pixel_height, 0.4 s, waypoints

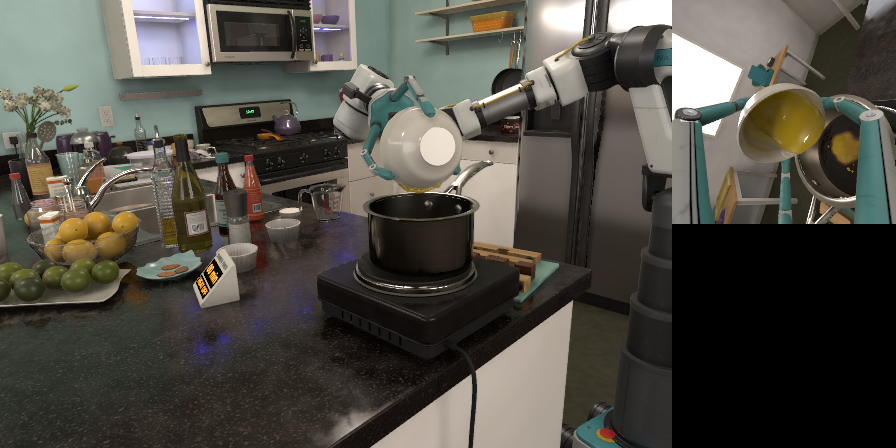R 124 103 710, 21 30 -93, -7 95 30, 107, tips 0 -59 198, 50 31 199, -52 34 199. Base. Camera 371, -2 28 96, 100 5 0

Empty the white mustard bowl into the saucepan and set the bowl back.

R424150269500500500485t500537495i453471490m548469490 B500500500
